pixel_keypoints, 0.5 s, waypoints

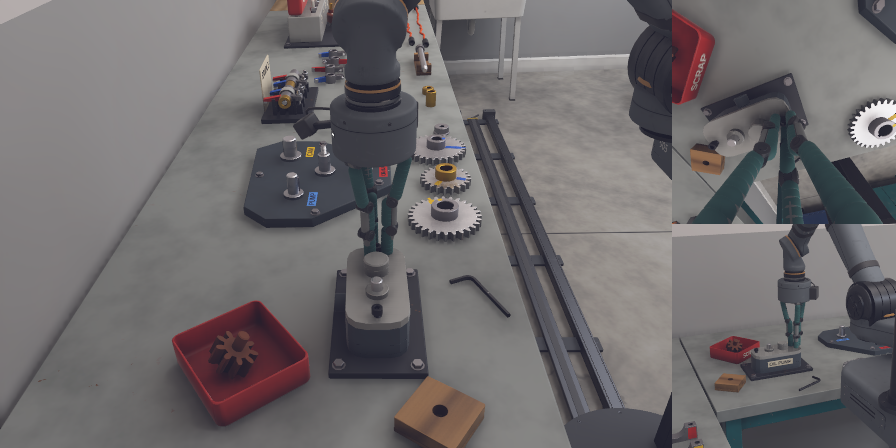R 54 27 776, 6 84 54, -33 -49 81, 12. Camera 520, -5 -84 -54

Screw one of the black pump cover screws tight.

R536398493548534487529509500
